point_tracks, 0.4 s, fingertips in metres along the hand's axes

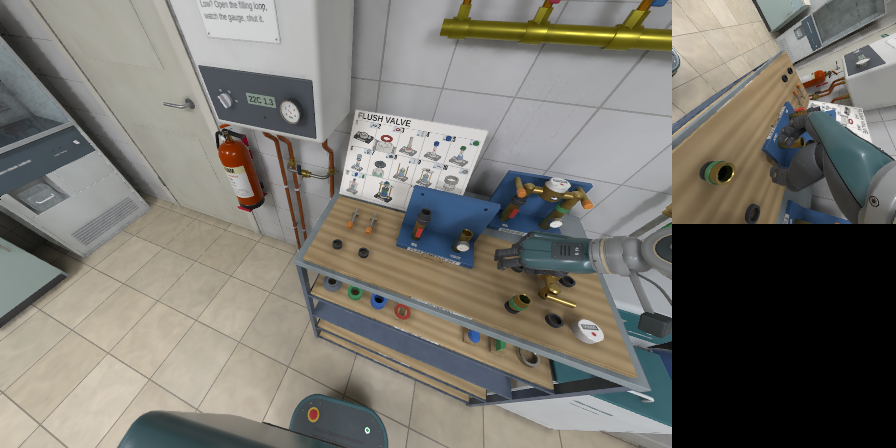R 412 99 511, 13 35 93, -94 -26 23, 39, tips 14 20 124, 24 74 125, 6 75 125, -10 41 62, -21 39 57. Base. Camera 1448, 0 -66 -75
0: (556.9, 254.8, 0.400)
1: (530.4, 270.2, 0.504)
2: (501.2, 262.2, 0.518)
3 thumb: (0.014, 0.020, 0.124)
4 index: (0.024, 0.074, 0.125)
5 middle: (0.006, 0.075, 0.125)
6 ring: (-0.010, 0.041, 0.062)
7 little: (-0.021, 0.039, 0.057)
base: (0.000, 0.000, 0.000)

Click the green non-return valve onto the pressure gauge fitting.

0: (587.9, 289.4, 0.375)
1: (554.9, 298.7, 0.479)
2: (521.1, 289.3, 0.494)
3 thumb: (0.015, 0.017, 0.124)
4 index: (0.024, 0.076, 0.125)
5 middle: (0.006, 0.076, 0.125)
6 ring: (-0.010, 0.041, 0.065)
7 little: (-0.021, 0.039, 0.058)
